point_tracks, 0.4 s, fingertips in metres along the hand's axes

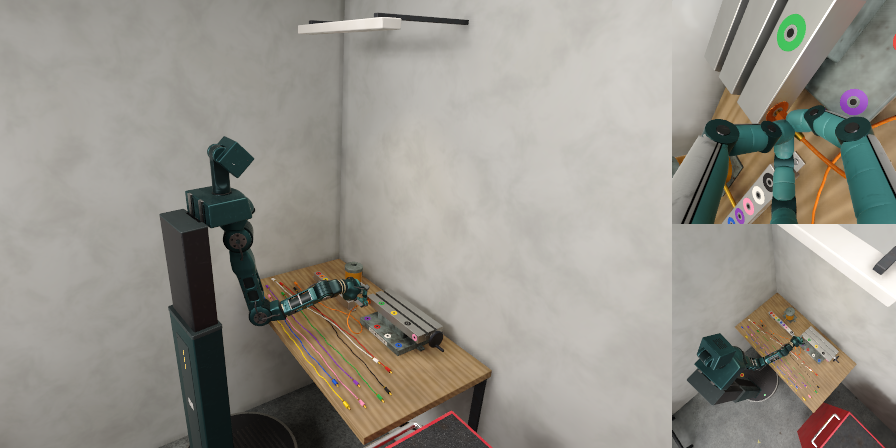R 128 334 1849, 59 52 62, -60 80 -10, 0, tips 0 1 144, 10 6 150, -10 6 150. Base. Camera 1940, 2 -93 -37
0: (348.5, 287.5, 1.775)
1: (365.5, 297.3, 1.850)
2: (362.8, 301.0, 1.848)
3 thumb: (0.000, 0.001, 0.144)
4 index: (0.010, 0.006, 0.150)
5 middle: (-0.010, 0.006, 0.150)
base: (0.000, 0.000, 0.000)

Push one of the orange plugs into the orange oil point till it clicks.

0: (348.6, 287.4, 1.775)
1: (366.3, 296.3, 1.850)
2: (362.6, 301.5, 1.847)
3 thumb: (0.000, -0.018, 0.151)
4 index: (0.014, 0.008, 0.151)
5 middle: (-0.014, 0.008, 0.151)
